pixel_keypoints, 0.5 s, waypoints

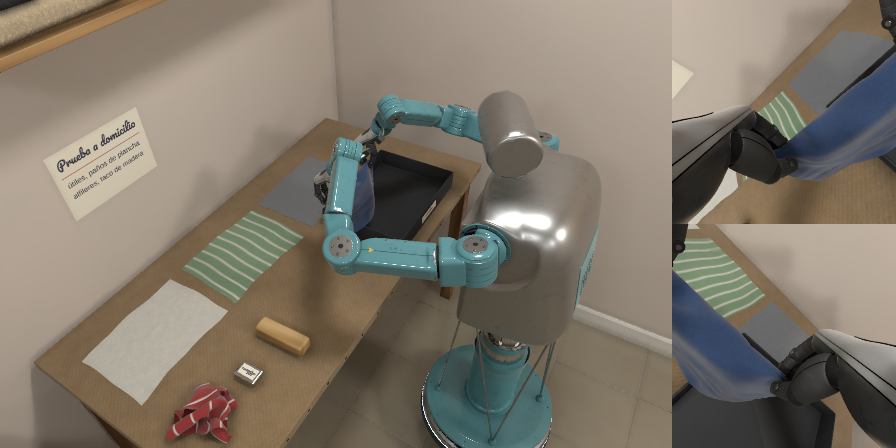R 106 -193 1624, 20 78 60, -82 -21 54, 0, tips 16 41 123, 21 56 125, 4 57 125. L -10 -67 1498, 20 78 59, 81 21 -54, 2, tips 16 -40 123, 21 -56 125, 4 -57 124. Base. Camera 2006, -6 -73 -68

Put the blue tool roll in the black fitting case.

R525361500533410502530409499t501506498i500495498m500499499 L487415500498465502494464498t500494498i500504499m500502499 B501488500
